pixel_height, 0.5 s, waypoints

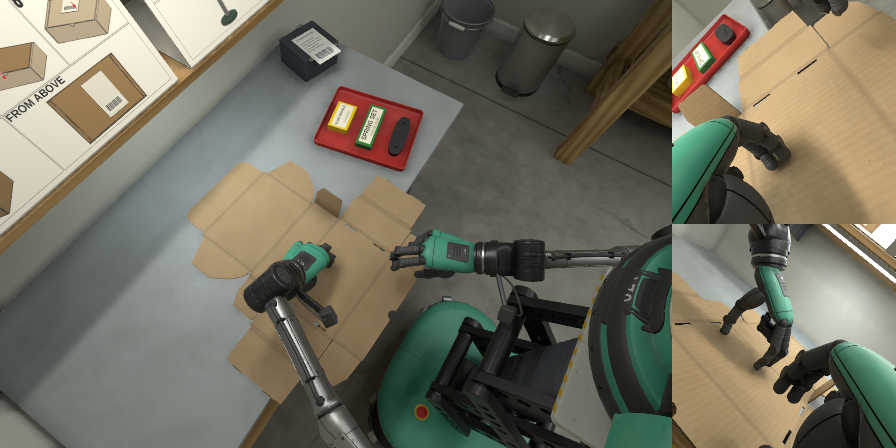R 181 749 263, -46 88 10, -86 -47 19, 45, tips 15 17 124, 24 77 125, 6 77 125, -10 40 66, -21 39 60. L -9 797 257, 0 100 1, -54 1 -84, 69, tips 15 -4 124, 23 -89 125, 6 -88 125, -10 -41 66, -22 -39 59. Base. Camera 814, 4 90 43, 100 -5 0

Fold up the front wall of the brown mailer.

R403286013500500500501t500500500i500500500m500500500r500500500l500500500 L313278007497499501504t500500501i499498500m499494502r500500499l500500499 B500500500
